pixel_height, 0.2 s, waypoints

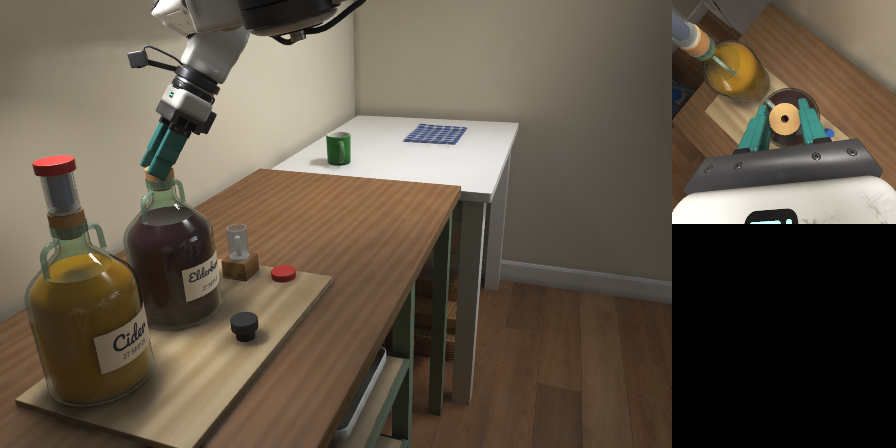R -284 239 831, -49 83 -27, -48 0 88, 40. Base. Camera 506, -1 38 92, 100 3 0

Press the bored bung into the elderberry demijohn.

R154167263500520500485 B500500500
